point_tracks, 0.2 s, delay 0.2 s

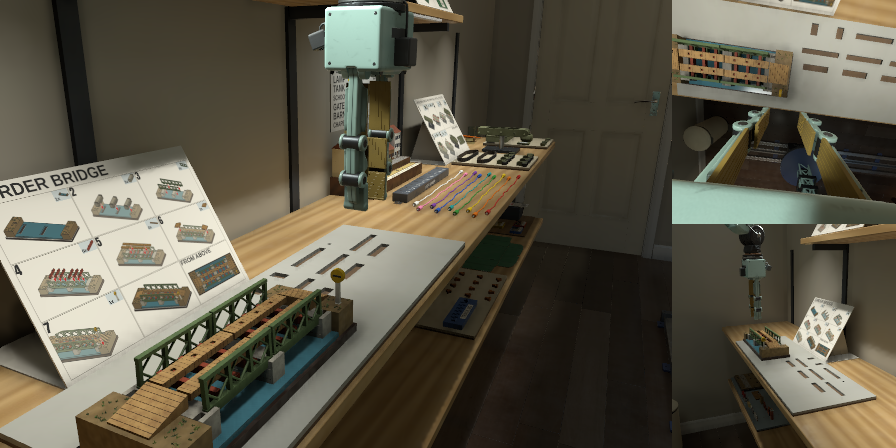R 44 -53 795, -1 96 29, 45 -25 86, 58. Camera 430, 0 -96 -29
0: (367.9, 101.7, 0.760)
1: (354.1, 192.2, 0.761)
2: (376.0, 181.5, 0.828)

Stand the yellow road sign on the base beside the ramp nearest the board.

0: (371.1, 99.5, 0.759)
1: (358.6, 190.3, 0.760)
2: (380.2, 179.5, 0.827)
